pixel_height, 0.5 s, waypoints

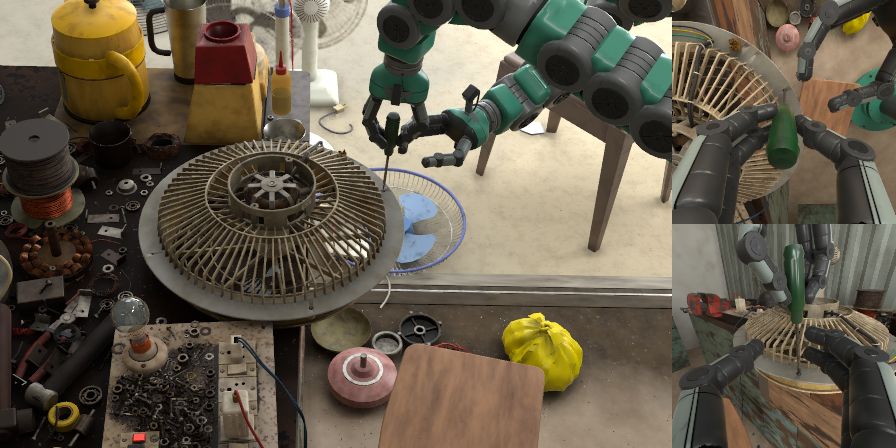R 166 1027 1309, -77 -1 -64, -64 -4 77, 40, tips 0 -29 145, 12 28 146, -12 27 147. L 116 979 1284, -5 100 7, 98 7 -18, 11, tips 0 16 144, 12 -14 146, -12 -10 146. Camera 1163, 2 67 74, 100 -3 0

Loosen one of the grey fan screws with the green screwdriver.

R416151135500500500501t500500500i500500500m500500500 L391135184504383495489t500475487i500522490m500519491
